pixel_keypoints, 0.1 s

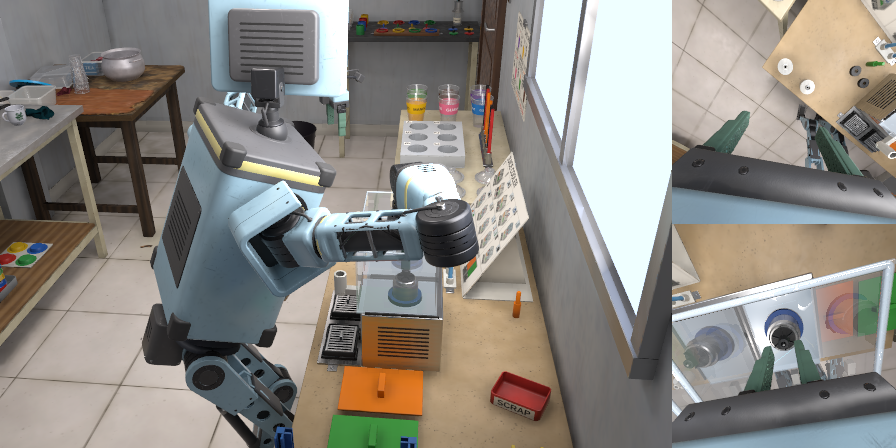R 162 83 1535, 2 87 50, -13 49 -86, 29. L 1 -293 1977, 3 87 50, 32 47 -82, 92. Base. Camera 1109, -3 -87 -50

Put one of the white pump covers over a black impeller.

R571456482570518483569535482 L502316514505378521499365505 B500500500
